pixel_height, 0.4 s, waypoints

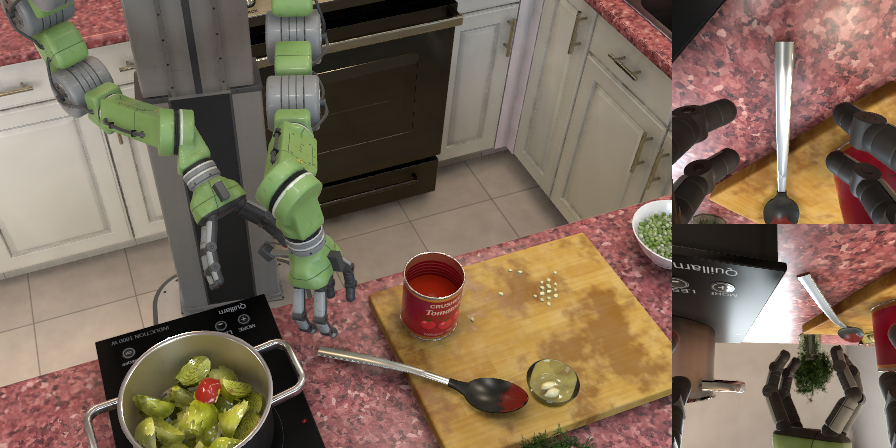R -148 1011 894, 52 57 -64, 78 0 63, 126, tips 18 -74 146, 18 74 147, -18 74 147, -18 -74 147. L -15 1024 793, 22 97 -9, 38 0 93, 60, tips 18 38 147, 18 -38 146, -18 -38 147, -18 38 147. Camera 1152, 0 72 69, 100 1 0

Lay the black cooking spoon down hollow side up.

done
